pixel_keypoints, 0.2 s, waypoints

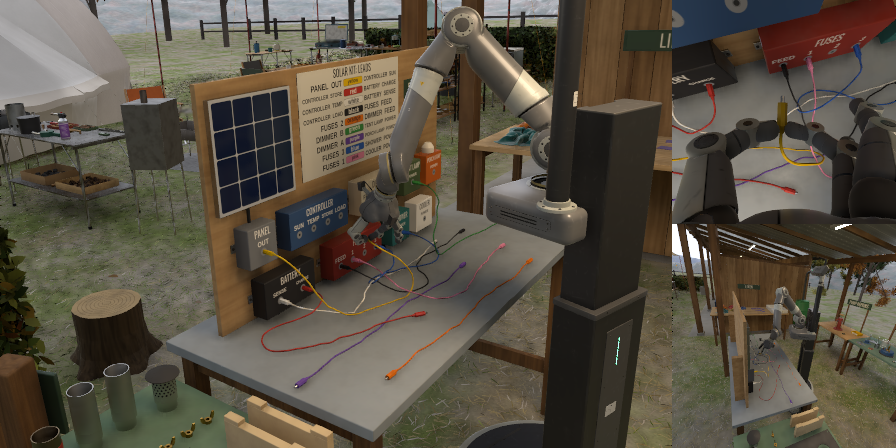R 95 46 1859, -22 71 67, 83 -24 51, 6, tips 0 -18 158, 30 94 176, 0 11 161, -30 97 176. Base. Camera 851, -4 -94 -33

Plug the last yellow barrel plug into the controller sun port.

R528478485514524485519522483t500507496i500500500m500489494r500500500 B500500500
